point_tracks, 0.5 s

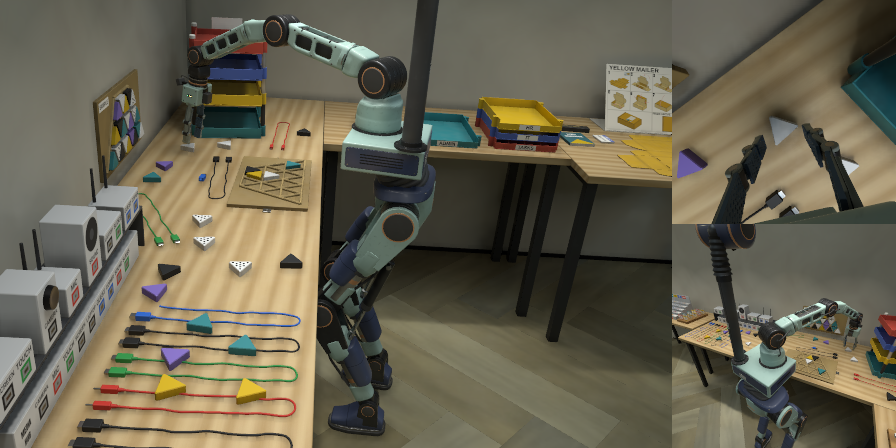R -501 -312 2285, -20 87 46, 33 -38 86, 64. Base. Camera 788, 7 -90 -43
0: (195.0, 100.9, 2.230)
1: (185.2, 136.8, 2.249)
2: (197.7, 130.5, 2.321)
base: (0.000, 0.000, 0.000)

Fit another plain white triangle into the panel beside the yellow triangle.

0: (194.8, 103.6, 2.236)
1: (184.7, 139.2, 2.255)
2: (197.1, 132.8, 2.327)
